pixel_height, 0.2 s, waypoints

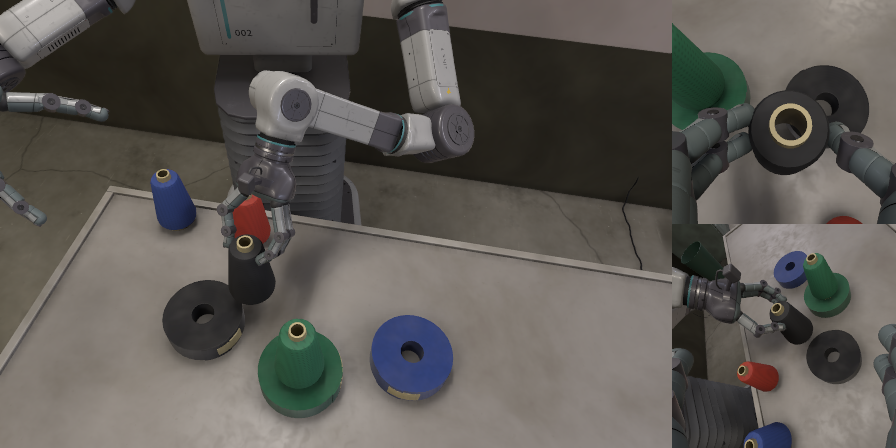R -321 427 428, 78 62 -7, -40 41 -82, 126, tips 0 -75 146, 12 74 147, -12 74 147. L -115 621 444, -25 80 -55, -91 0 42, 48, tips 0 37 145, 12 -27 147, -12 -29 147. Camera 814, 3 78 62, 100 -3 0

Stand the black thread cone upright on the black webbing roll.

R064161387500500500500 L220254195499507500486t500485497i500510497m500513497
